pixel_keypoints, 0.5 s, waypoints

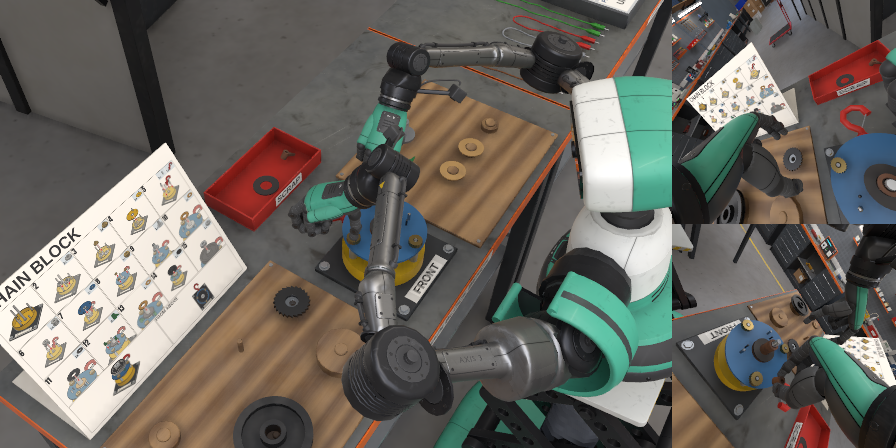R 83 -90 1370, -15 61 78, -27 73 -63, 3, tips 15 32 124, 16 56 126, 7 44 64, -10 41 57, -21 41 51. L -13 8 1265, 0 63 78, 96 21 -17, 73, tips 14 -3 124, 24 -90 126, 7 -90 125, -10 -41 66, -22 -39 59. Base. Camera 2048, 0 -63 -77

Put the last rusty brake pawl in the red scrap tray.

R507332537504396534498400540t501511497i503488495m500501499r500502499l500501500 L512416509539496508485478509t500500500i500500500m500500500r500500500l500500499 B500500500
